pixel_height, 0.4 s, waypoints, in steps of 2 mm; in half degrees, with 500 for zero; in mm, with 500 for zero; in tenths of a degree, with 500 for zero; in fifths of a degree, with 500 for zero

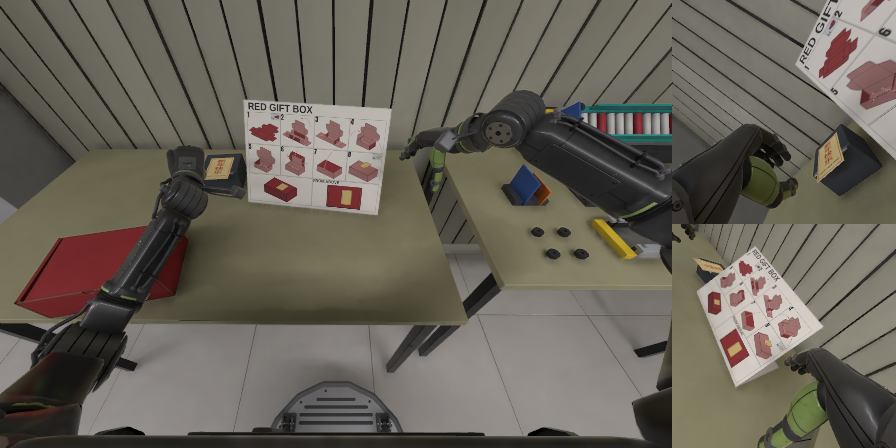R 198 353 476, -6 99 13, -43 -14 89, 96, tips 15 -12 123, 21 106 124, 4 106 125, -13 107 122, -28 105 102. L -378 400 548, -44 69 58, 6 67 -74, 25, tips 15 -27 124, 21 -67 125, 4 -67 125, -13 -68 121, -27 -69 109. Base. Head 0 49. Camera 1333, 0 75 66, 100 0 0

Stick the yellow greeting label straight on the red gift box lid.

R418170490t500499500m500500500r499501499l500500500 L203169460501495504501t500501500i500500500m500500500r500500500l500500500 B500500500 E501500
